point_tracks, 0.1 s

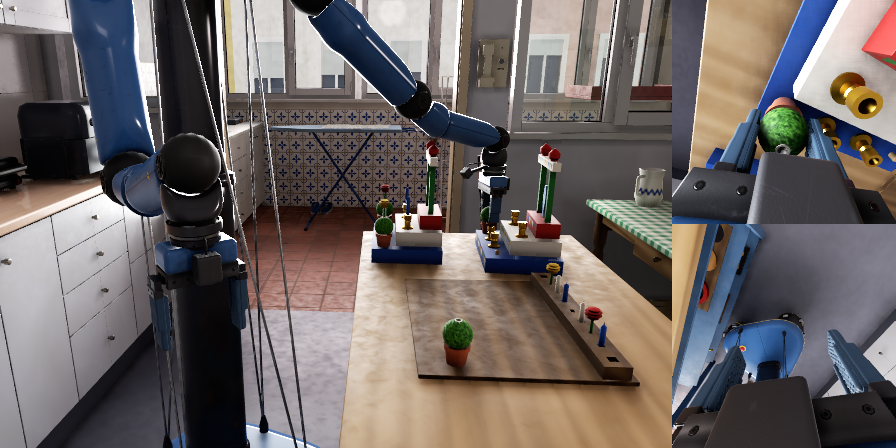R -180 140 719, 0 96 27, -83 16 -54, 94. L 451 -24 1558, 0 96 27, 11 27 -96, 51. Base. Camera 495, 0 -96 -27
0: (194.9, 242.0, 0.686)
1: (240.5, 316.0, 0.750)
2: (159.2, 338.0, 0.688)
10: (492.0, 174.4, 1.526)
11: (493.6, 218.0, 1.524)
12: (484.3, 211.9, 1.592)
base: (0.000, 0.000, 0.000)

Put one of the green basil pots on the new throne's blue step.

0: (195.0, 242.3, 0.686)
1: (240.6, 316.3, 0.749)
2: (159.2, 338.3, 0.688)
10: (492.1, 174.9, 1.526)
11: (494.8, 219.2, 1.516)
12: (483.5, 211.8, 1.599)
